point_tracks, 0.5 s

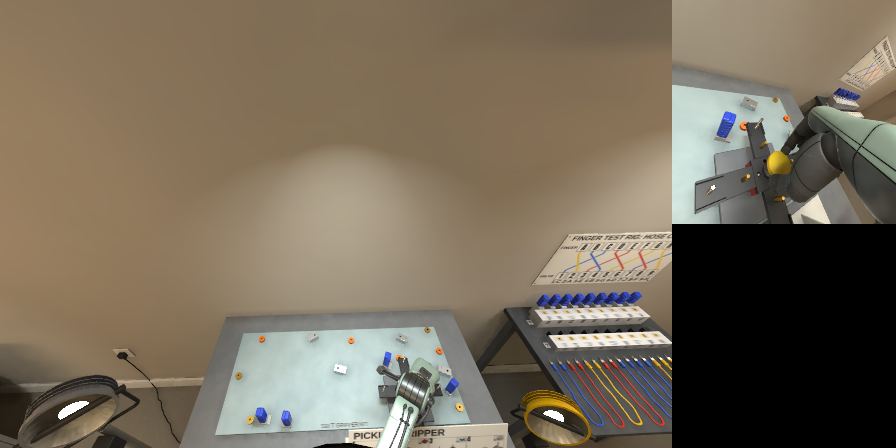R 264 546 826, 0 81 59, 70 -42 58, 21, tips 19 28 148, 20 83 150, 8 54 76, -13 51 68. Base. Camera 1068, 0 -80 -60
0: (420.0, 367.5, 0.755)
1: (409.4, 388.4, 0.814)
2: (415.7, 378.6, 0.838)
3: (0.019, 0.028, 0.148)
4: (0.020, 0.083, 0.150)
5: (0.008, 0.054, 0.076)
6: (-0.013, 0.051, 0.068)
base: (0.000, 0.000, 0.000)

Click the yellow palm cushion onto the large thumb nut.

0: (421.2, 369.9, 0.753)
1: (410.8, 387.1, 0.821)
2: (414.8, 380.8, 0.836)
3: (0.021, 0.047, 0.144)
4: (0.023, 0.062, 0.145)
6: (-0.013, 0.050, 0.069)
